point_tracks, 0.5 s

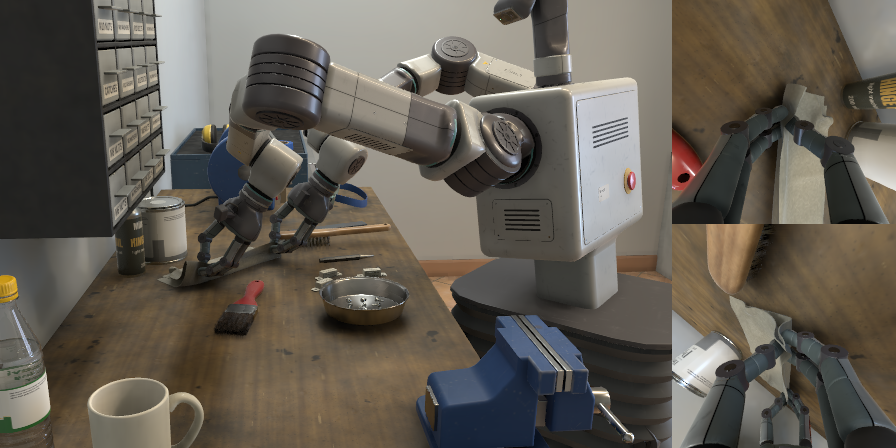R -123 43 1392, -60 78 20, 68 62 -39, 0, tips 0 -7 147, 12 5 148, -12 4 148. L -242 81 1251, -58 80 14, -70 -58 42, 0, tips 0 9 146, 12 -4 147, -12 -4 148. Camera 453, 1 -96 -27
0: (310.1, 198.7, 1.368)
1: (273.2, 240.8, 1.396)
2: (279.3, 246.9, 1.388)
3: (0.000, -0.007, 0.147)
4: (0.012, 0.005, 0.148)
5: (-0.012, 0.004, 0.148)
10: (241.8, 215.1, 1.234)
11: (202.5, 263.2, 1.255)
12: (209.1, 269.7, 1.247)
13: (0.000, 0.009, 0.146)
14: (0.012, -0.004, 0.147)
15: (-0.012, -0.004, 0.148)

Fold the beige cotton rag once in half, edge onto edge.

0: (314.6, 204.7, 1.363)
1: (277.1, 246.1, 1.393)
2: (284.0, 253.0, 1.384)
3: (0.000, -0.011, 0.145)
4: (0.012, 0.010, 0.146)
5: (-0.012, 0.010, 0.146)
10: (245.5, 221.4, 1.228)
11: (206.0, 268.9, 1.253)
12: (213.4, 276.4, 1.243)
13: (0.000, 0.011, 0.145)
14: (0.012, -0.010, 0.147)
15: (-0.012, -0.010, 0.147)
